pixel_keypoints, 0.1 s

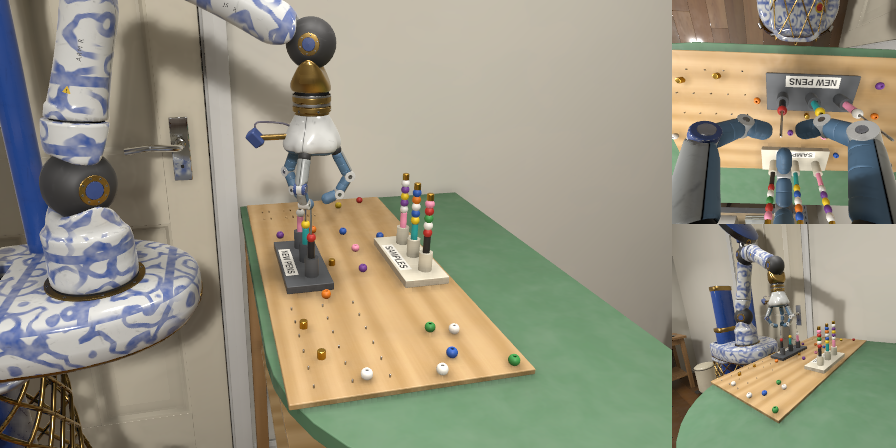R -38 -33 872, -1 93 37, 26 -35 90, 29, tips 0 -23 132, 20 11 133, -20 11 132. Base. Camera 446, 1 -93 -37

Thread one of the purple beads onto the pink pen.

R490351507487466504492451510t500500500i501500500m500500500 B500500500
